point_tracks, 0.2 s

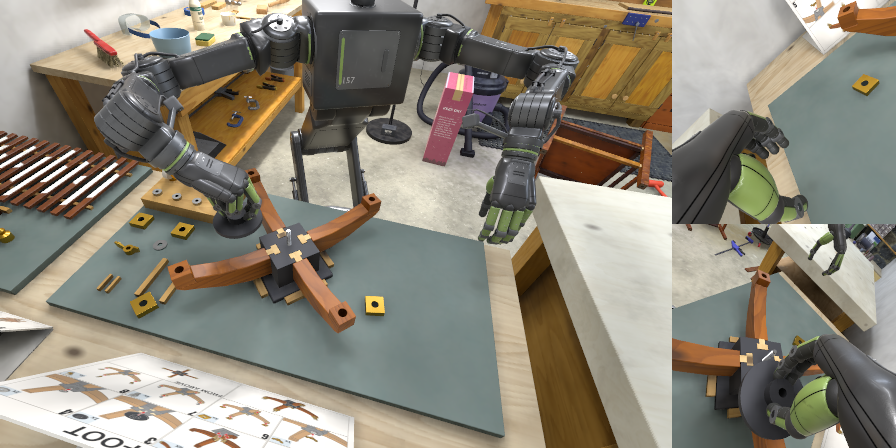R -194 -25 604, -2 67 74, 100 1 3, 26, tips 15 27 124, 24 67 125, 6 69 125, -10 43 56, -22 42 51. L 306 0 646, -6 70 72, 26 -68 69, 59, tips 15 -10 124, 21 -83 125, 4 -84 125, -12 -84 122, -27 -83 111. Base. Camera 1385, 7 -69 -72
0: (218.8, 158.6, 0.516)
1: (222.4, 209.9, 0.604)
2: (246.2, 210.1, 0.605)
3: (0.015, 0.027, 0.124)
4: (0.024, 0.067, 0.125)
5: (0.006, 0.069, 0.125)
6: (-0.010, 0.043, 0.056)
7: (-0.022, 0.042, 0.051)
10: (510.6, 175.9, 0.560)
11: (482.5, 210.3, 0.673)
12: (485.1, 236.4, 0.619)
13: (0.015, -0.010, 0.124)
14: (0.021, -0.083, 0.125)
15: (0.004, -0.084, 0.125)
16: (-0.012, -0.084, 0.122)
17: (-0.027, -0.083, 0.111)
base: (0.000, 0.000, 0.000)

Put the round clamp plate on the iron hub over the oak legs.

0: (240.9, 159.6, 0.524)
1: (244.1, 211.2, 0.610)
2: (260.1, 209.7, 0.614)
3: (0.016, 0.051, 0.117)
4: (0.023, 0.057, 0.122)
5: (0.006, 0.056, 0.120)
6: (-0.011, 0.043, 0.056)
7: (-0.022, 0.042, 0.050)
10: (510.7, 175.9, 0.561)
11: (482.5, 210.2, 0.673)
12: (485.1, 236.4, 0.619)
13: (0.015, -0.009, 0.124)
14: (0.021, -0.084, 0.125)
17: (-0.028, -0.087, 0.109)
